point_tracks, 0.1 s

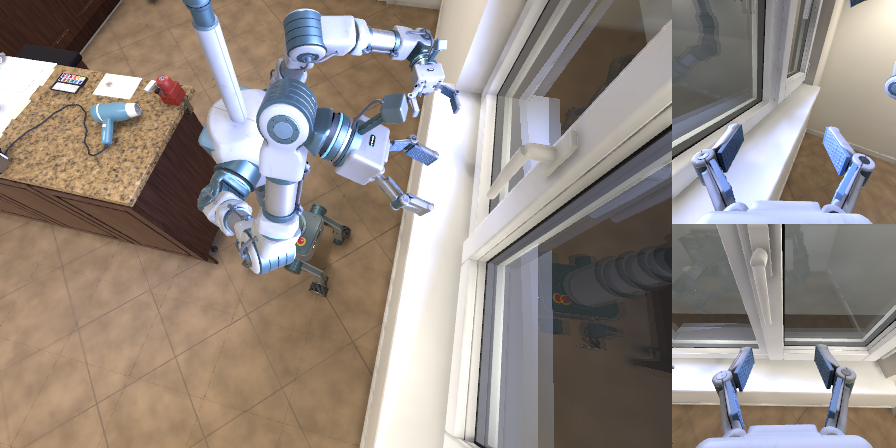R 133 -61 468, 89 35 31, -21 89 -41, 76. L 252 -277 800, 14 94 -31, -99 12 -11, 96. Base. Camera 1920, -4 -40 -92
0: (354.7, 146.6, 0.431)
1: (428.9, 154.9, 0.488)
2: (422.7, 210.1, 0.448)
10: (424.9, 73.6, 0.838)
11: (413.7, 113.6, 0.794)
12: (458.1, 109.9, 0.806)
base: (0.000, 0.000, 0.000)

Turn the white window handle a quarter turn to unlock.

0: (354.9, 112.2, 0.409)
1: (431.8, 127.7, 0.467)
2: (422.9, 183.4, 0.429)
10: (425.0, 73.7, 0.838)
11: (413.8, 113.7, 0.794)
12: (458.2, 110.0, 0.806)
